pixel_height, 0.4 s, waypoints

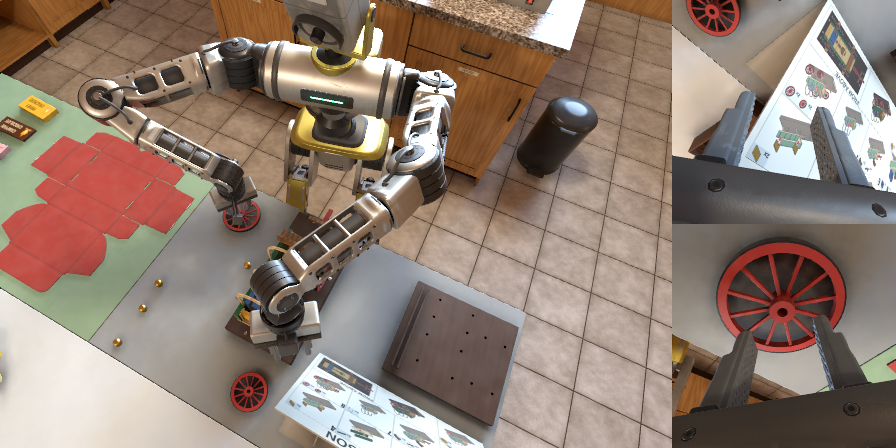R -258 916 549, -10 98 19, -89 0 -46, 46. L -64 716 122, 5 97 -26, 99 0 17, 46. Base. Camera 953, 2 88 48, 100 -2 0

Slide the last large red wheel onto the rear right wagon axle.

R240211009 L291349236500500500500 B500500500
